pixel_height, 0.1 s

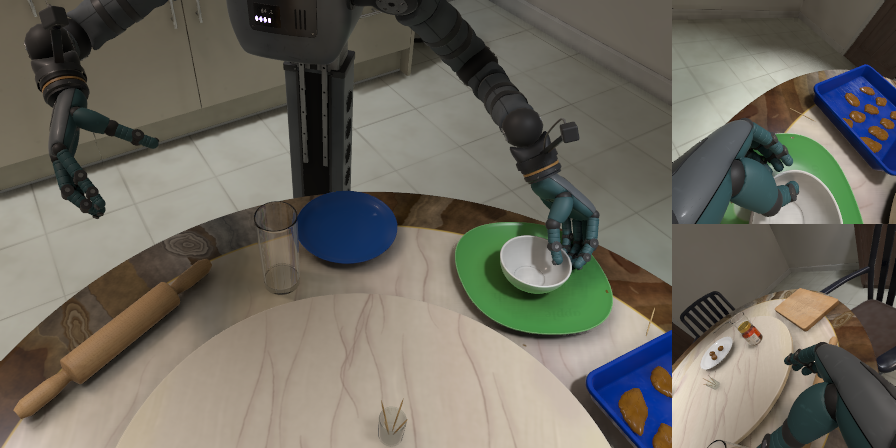R -284 505 607, 82 48 -31, -43 18 -88, 96, tips 15 -12 123, 21 106 124, 4 106 125, -13 107 122, -28 104 102. L 368 693 617, -18 61 -77, -95 -30 -2, 19, tips 15 -30 124, 20 -63 125, 4 -64 125, -13 -64 122, -28 -67 110. Camera 745, 0 71 71, 100 0 0

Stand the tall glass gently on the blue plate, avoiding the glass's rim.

R128173235500499501500 L567255057500500500502t500503500i501497500m500498500r500497500l500497500
